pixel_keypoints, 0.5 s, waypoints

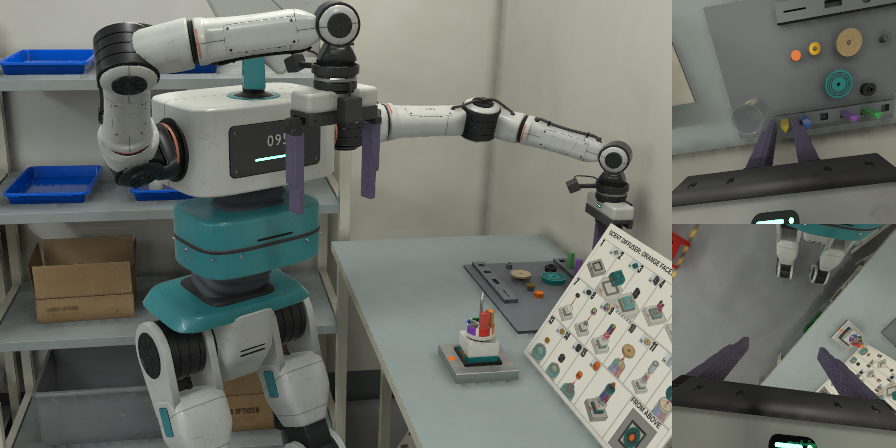R -4 -41 1228, -2 95 32, 78 -19 60, 128. L 587 104 1781, -1 95 32, -14 -32 94, 28. Base. Camera 1514, 1 -95 -31

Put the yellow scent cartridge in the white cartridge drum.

L768506504756576504767589504 B500500500
